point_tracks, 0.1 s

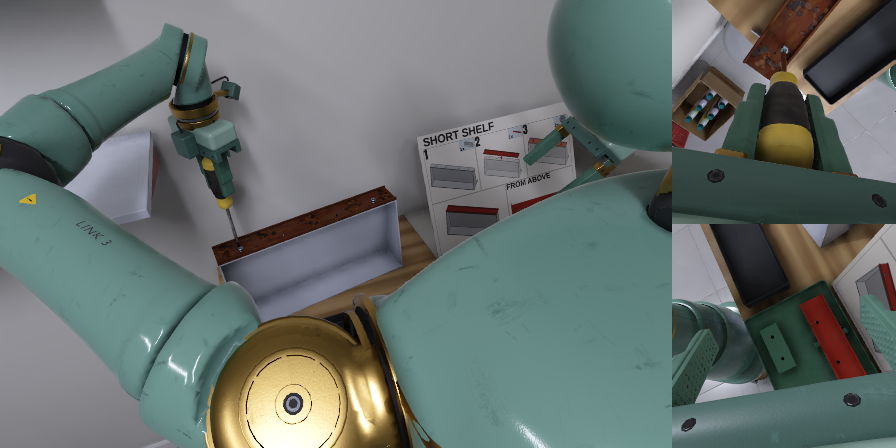R 375 -86 701, -61 62 50, -5 -65 75, 110. L -198 -67 671, 7 75 66, 78 37 -50, 29. Base. Camera 1568, -7 -75 -66
0: (609.1, 125.0, 0.642)
1: (562.8, 196.8, 0.652)
2: (529.5, 155.7, 0.750)
10: (198.3, 118.8, 0.592)
11: (228.2, 188.4, 0.659)
12: (210.2, 179.1, 0.683)
base: (0.000, 0.000, 0.000)

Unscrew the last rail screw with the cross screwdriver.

0: (609.2, 125.0, 0.642)
1: (563.0, 196.8, 0.653)
2: (529.6, 155.8, 0.751)
10: (198.6, 118.4, 0.591)
11: (220.4, 186.5, 0.663)
12: (218.5, 180.3, 0.678)
